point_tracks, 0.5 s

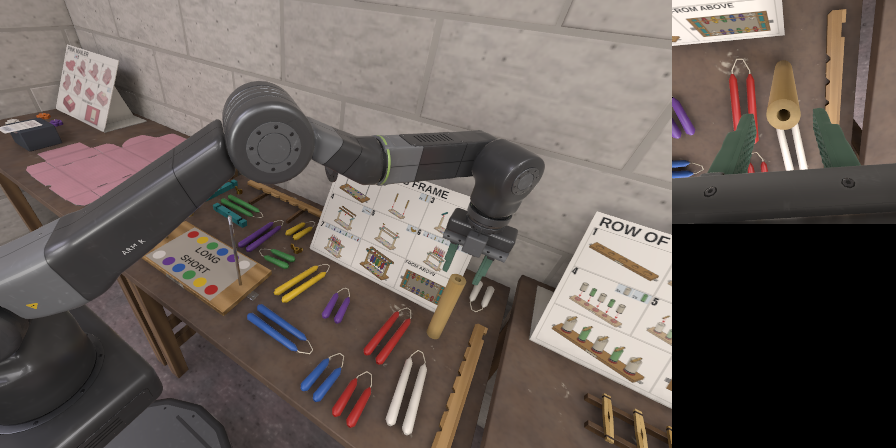R 251 94 624, -8 79 61, 84 38 -39, 49. Base. Camera 649, 8 -79 -61
0: (483.1, 222.3, 0.552)
1: (444.3, 262.7, 0.638)
2: (478.8, 277.9, 0.611)
base: (0.000, 0.000, 0.000)

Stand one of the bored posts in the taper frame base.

0: (473.5, 242.1, 0.580)
1: (437.5, 278.2, 0.666)
2: (470.2, 293.4, 0.639)
